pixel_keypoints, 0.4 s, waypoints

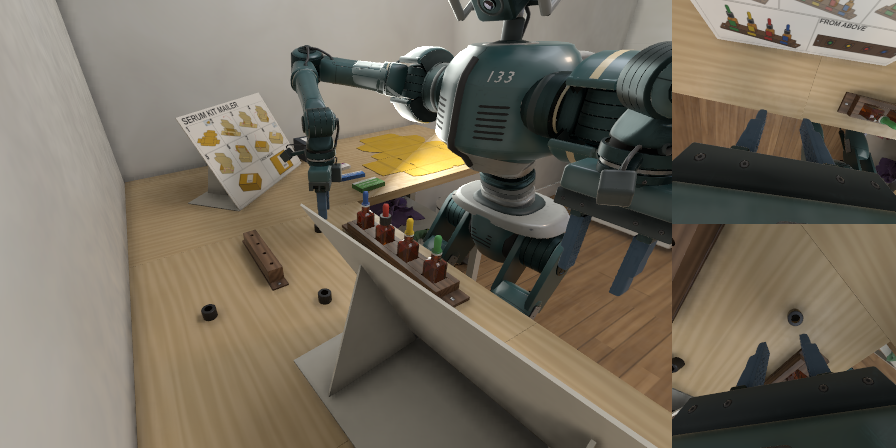R -29 -35 836, 4 87 49, 8 -49 87, 44. L 305 55 405, 4 87 49, -49 -41 77, 47. Base. Camera 454, -4 -87 -49

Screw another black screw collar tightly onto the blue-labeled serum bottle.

R477416545482491544480474541 L793425500
